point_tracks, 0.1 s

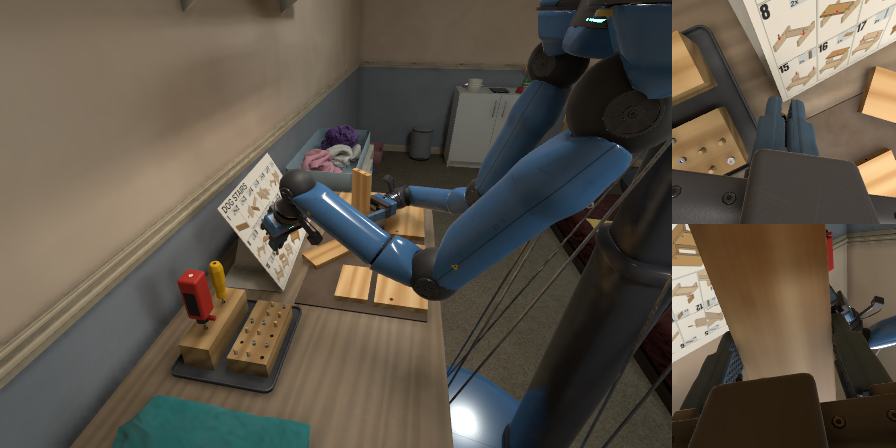R 85 -34 1144, -80 32 -51, 60 41 -68, 72. L -153 50 873, -33 57 75, 71 -37 59, 6. Base. Camera 681, 0 -85 -52
0: (386.0, 202.4, 1.205)
1: (351.6, 207.6, 1.175)
2: (369.5, 218.3, 1.113)
10: (285.5, 215.0, 0.783)
11: (279.3, 240.4, 0.881)
12: (271.0, 244.5, 0.865)
base: (0.000, 0.000, 0.000)

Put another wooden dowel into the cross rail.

0: (386.0, 202.6, 1.206)
1: (352.5, 208.2, 1.172)
2: (368.5, 217.8, 1.116)
10: (291.1, 199.1, 0.809)
11: (286.7, 225.1, 0.909)
12: (280.1, 227.7, 0.899)
